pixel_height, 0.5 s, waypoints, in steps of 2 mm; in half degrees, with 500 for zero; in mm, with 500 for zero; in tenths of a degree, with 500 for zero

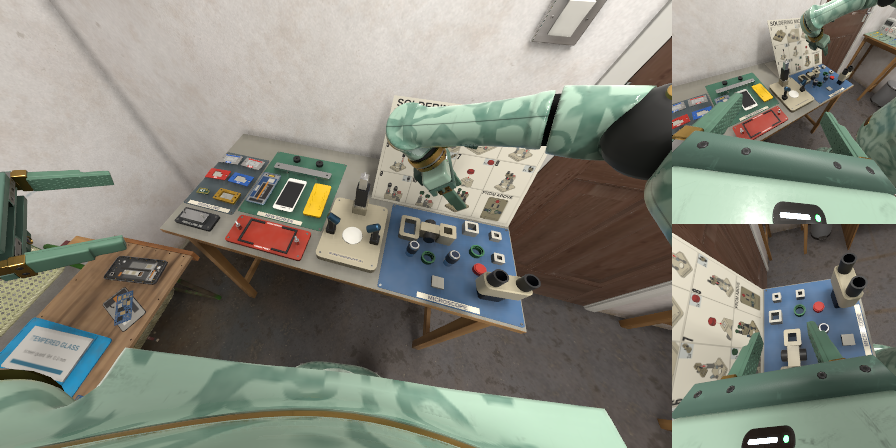R 279 385 351, 71 69 -13, -17 0 -99, 62. L -305 234 184, 76 38 53, 53 10 -84, 110. Base. Camera 1330, 0 82 57, 100 0 0

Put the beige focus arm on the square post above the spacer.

R444222415500513499499 L105208548 B500500500
